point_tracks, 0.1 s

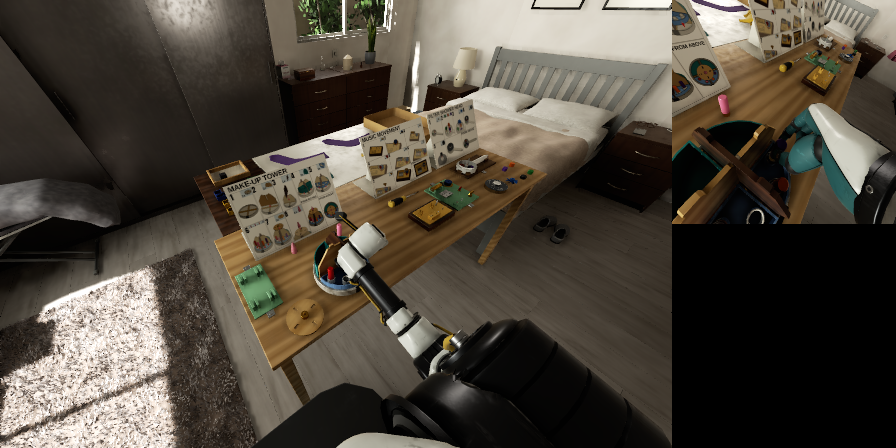R 92 79 826, -23 54 81, 64 -54 54, 5, tips 15 32 124, 16 60 125, 7 45 63, -10 43 56, -22 42 51. Base. Head -34 43. Camera 743, -3 -73 -69
0: (374.5, 227.6, 0.729)
1: (359.6, 248.2, 0.819)
2: (363.9, 243.8, 0.833)
3: (0.015, 0.032, 0.124)
4: (0.016, 0.060, 0.125)
5: (0.007, 0.045, 0.063)
6: (-0.010, 0.043, 0.056)
7: (-0.022, 0.042, 0.051)
base: (0.000, 0.000, 0.000)
head: (-0.600, 0.749)

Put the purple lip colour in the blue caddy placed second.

0: (374.0, 228.4, 0.731)
1: (359.8, 248.4, 0.823)
2: (363.2, 244.9, 0.834)
3: (0.021, 0.067, 0.107)
4: (0.022, 0.026, 0.108)
